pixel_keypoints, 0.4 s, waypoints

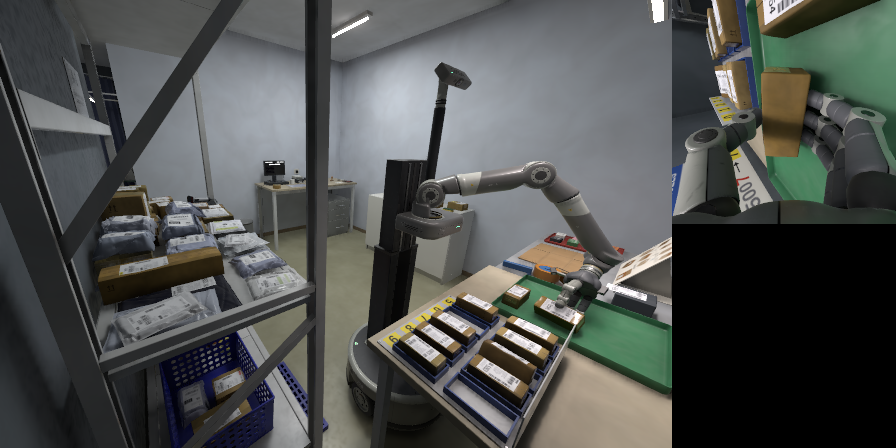R 815 307 884, -73 66 -18, 50 70 51, 50, tips 0 -39 176, 30 35 178, 0 35 178, -30 35 178. Base. Camera 1434, 3 -95 -31

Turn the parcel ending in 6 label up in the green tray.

R741583481720617493725628503t500492500i500510500m500510500r500510500
